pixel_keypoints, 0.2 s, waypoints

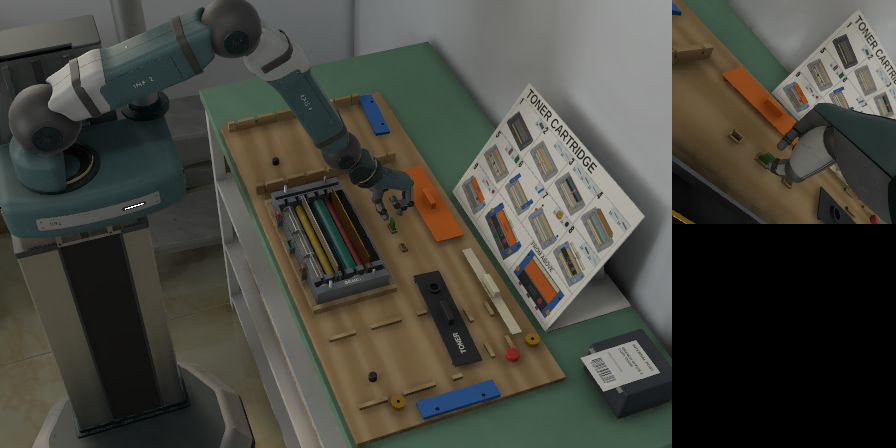R 119 -24 1896, 4 74 67, 94 -25 23, 8, tips 15 31 124, 16 63 125, 6 44 74. Base. Camera 1386, 0 -71 -71

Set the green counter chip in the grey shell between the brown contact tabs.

R555422505550491505561487504t500505500i500496500m500500500 B500500500
